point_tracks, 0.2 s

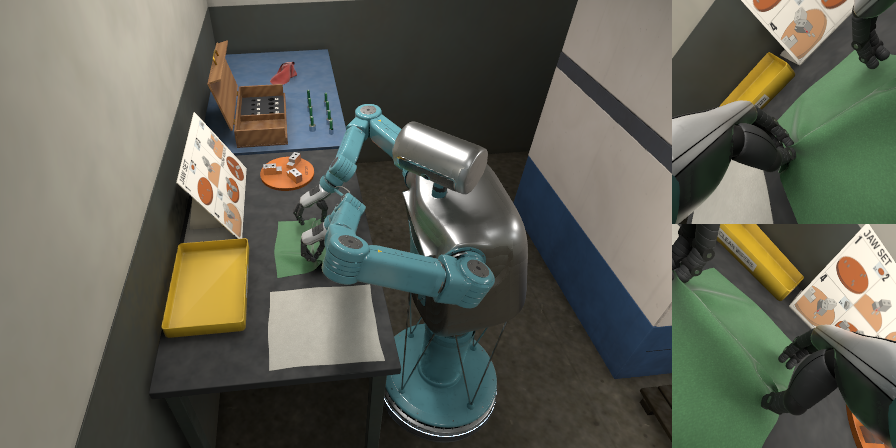R -80 -14 1584, 0 74 67, -100 7 -6, 53, tips 15 12 124, 21 81 126, 4 80 126. L -64 98 1442, 1 74 67, 100 -7 6, 0, tips 17 -45 123, 21 -60 124, 4 -53 125. Base. Camera 1089, -1 -74 -67
0: (309.8, 191.2, 1.503)
1: (322.1, 218.3, 1.586)
2: (300.5, 219.7, 1.581)
3: (0.015, 0.012, 0.124)
4: (0.021, 0.081, 0.126)
5: (0.004, 0.080, 0.126)
10: (312.5, 226.2, 1.361)
11: (317.5, 254.6, 1.443)
12: (311.0, 255.1, 1.441)
13: (0.017, -0.045, 0.123)
14: (0.021, -0.060, 0.124)
15: (0.004, -0.053, 0.125)
base: (0.000, 0.000, 0.000)

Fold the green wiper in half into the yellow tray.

0: (309.8, 191.2, 1.503)
1: (322.8, 218.2, 1.586)
2: (299.8, 219.7, 1.581)
3: (0.015, 0.011, 0.124)
4: (0.021, 0.084, 0.126)
5: (0.004, 0.084, 0.126)
10: (312.5, 226.2, 1.361)
11: (317.5, 254.6, 1.443)
12: (311.0, 255.1, 1.442)
13: (0.016, -0.053, 0.119)
14: (0.021, -0.056, 0.123)
15: (0.004, -0.048, 0.123)
